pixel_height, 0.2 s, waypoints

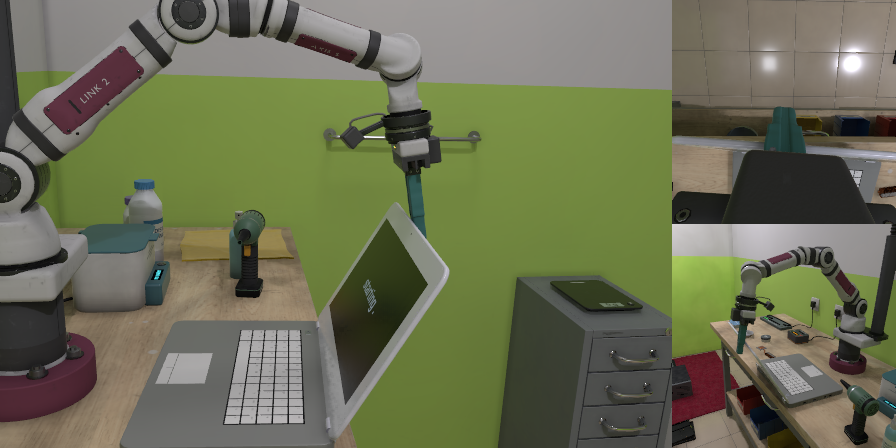R 129 231 870, 18 98 1, 7 0 -100, 0. Camera 438, 1 25 97, 100 -3 0

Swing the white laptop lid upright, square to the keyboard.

R409224215500500500501
